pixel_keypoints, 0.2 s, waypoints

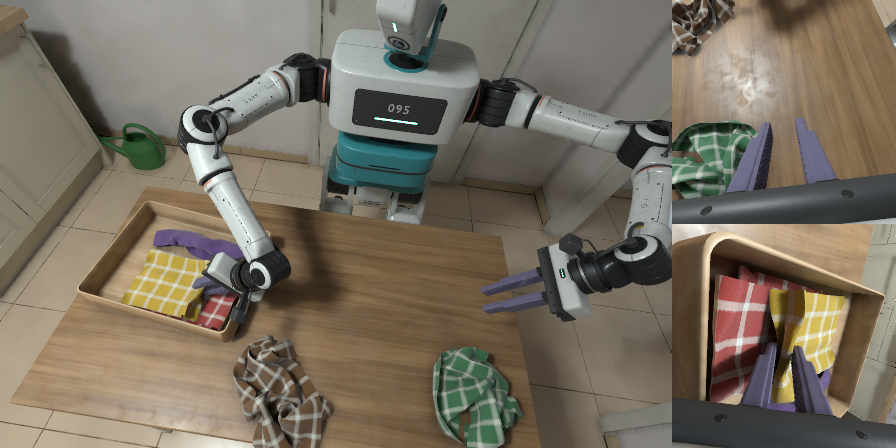R -315 149 812, -74 24 63, -63 -59 -51, 20. L 319 156 705, -61 39 69, 17 -79 59, 30. Base. Camera 800, 6 -59 -80

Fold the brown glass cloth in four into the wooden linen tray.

R399580484378597486364584486 L712588500 B500500500
